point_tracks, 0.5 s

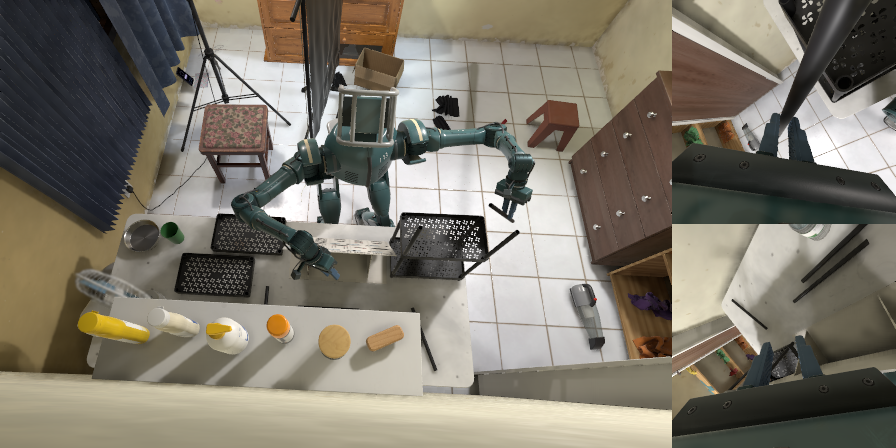R -15 173 1299, 43 56 71, -76 -20 62, 32. L 629 -36 1383, 6 80 59, -62 -43 65, 13. Base. Camera 1582, 2 -39 -92
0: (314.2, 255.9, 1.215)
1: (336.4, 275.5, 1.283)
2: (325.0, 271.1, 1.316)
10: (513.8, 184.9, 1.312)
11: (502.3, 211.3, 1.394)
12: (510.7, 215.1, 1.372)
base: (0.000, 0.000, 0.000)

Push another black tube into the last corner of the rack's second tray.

0: (314.2, 255.8, 1.215)
1: (336.4, 275.4, 1.283)
2: (325.0, 271.0, 1.316)
10: (513.8, 184.9, 1.312)
11: (504.0, 212.0, 1.389)
12: (509.1, 214.3, 1.376)
base: (0.007, -0.035, 0.059)
